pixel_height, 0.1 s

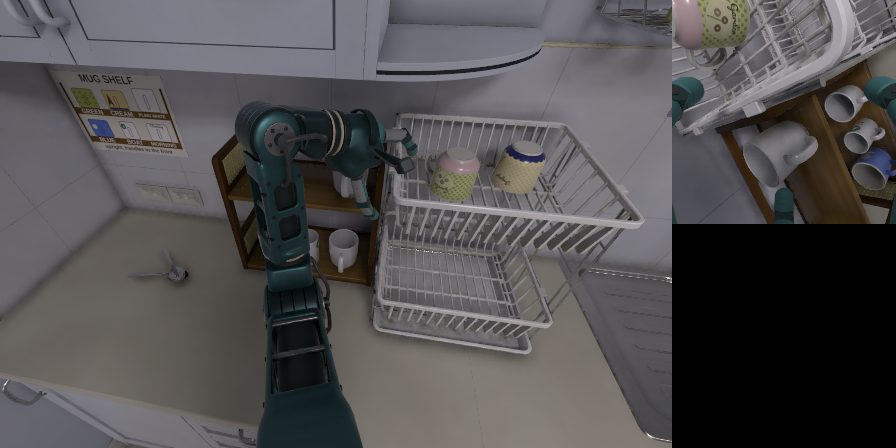R 70 296 476, 39 76 52, -83 54 -16, 133, tips 0 -75 152, 65 38 152, -65 38 152. Base. Head -1 41. Camera 725, 0 66 75, 100 0 0

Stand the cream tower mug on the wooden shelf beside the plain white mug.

R400177442498508505501t500500500i500500500m500500500 B500500500
